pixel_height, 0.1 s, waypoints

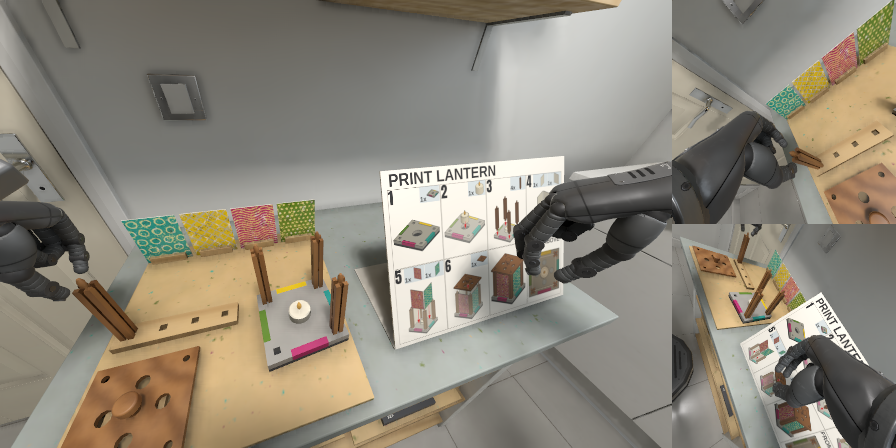R 271 190 193, 0 100 0, -82 0 57, 14, tips 15 32 125, 24 61 126, 6 61 125, -10 40 66, -22 39 60. L -329 235 192, 0 100 0, 29 0 -96, 15, tips 15 -26 124, 15 -68 125, 7 -43 74, -10 -40 66, -22 -39 60. Base. Head -10 21. Camera 397, 3 58 81, 100 -4 0

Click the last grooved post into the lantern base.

R550266207502500500499t500500499i500500499m500500500r501500500l500499500 L073279155500500500499t501501500i500500500m500500500r500500499l500500500 B500500500
